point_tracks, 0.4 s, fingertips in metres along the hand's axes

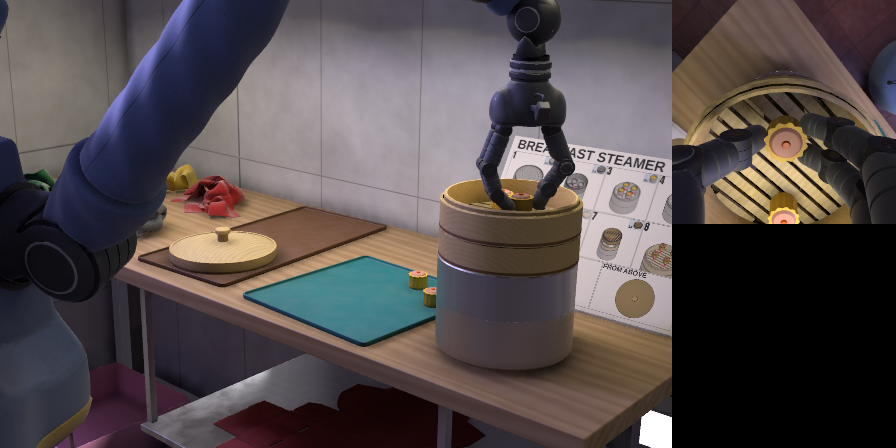R 279 -40 1449, -1 96 27, -100 0 -3, 27, tips 0 -26 176, 15 23 178, -15 23 178. Base. Camera 1455, 0 -96 -28
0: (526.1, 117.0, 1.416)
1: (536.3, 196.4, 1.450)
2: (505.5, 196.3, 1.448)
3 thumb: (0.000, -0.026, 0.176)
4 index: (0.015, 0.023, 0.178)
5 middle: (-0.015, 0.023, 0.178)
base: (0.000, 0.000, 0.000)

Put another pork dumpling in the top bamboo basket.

0: (525.2, 130.7, 1.423)
1: (530.5, 209.4, 1.456)
2: (509.6, 209.3, 1.455)
3 thumb: (0.000, -0.021, 0.175)
4 index: (0.015, 0.019, 0.177)
5 middle: (-0.015, 0.018, 0.177)
